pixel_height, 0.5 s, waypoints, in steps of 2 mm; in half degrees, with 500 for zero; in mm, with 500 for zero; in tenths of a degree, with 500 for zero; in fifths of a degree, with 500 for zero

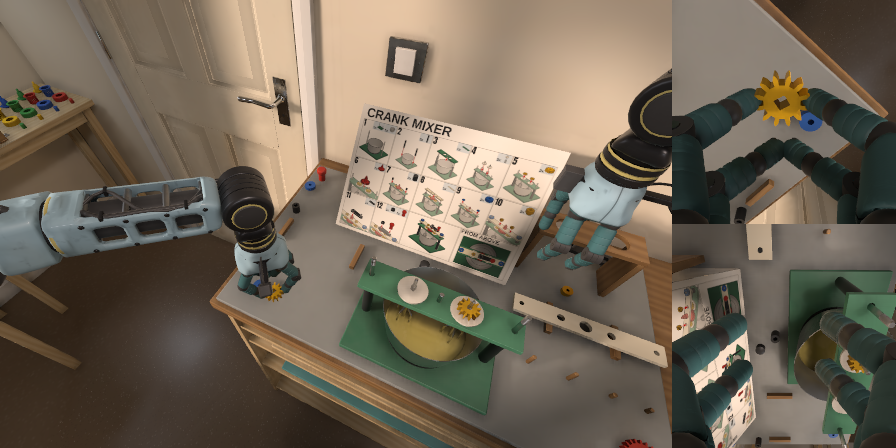R 332 379 283, 0 100 0, -41 0 -91, 46, tips 18 -31 131, 19 31 131, -19 31 131, -19 -31 131. L -121 523 297, 0 100 0, -97 0 -24, 25, tips 19 19 131, 19 -22 131, -19 -6 126, -19 6 127. Base. Head 0 50. Camera 1500, 0 77 64, 100 0 0

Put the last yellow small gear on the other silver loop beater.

R558240561500500500499t500500500i500500500m500500500r500500500 L303241550500504500485t500489496i500518494m500504498r500496498 B500500500
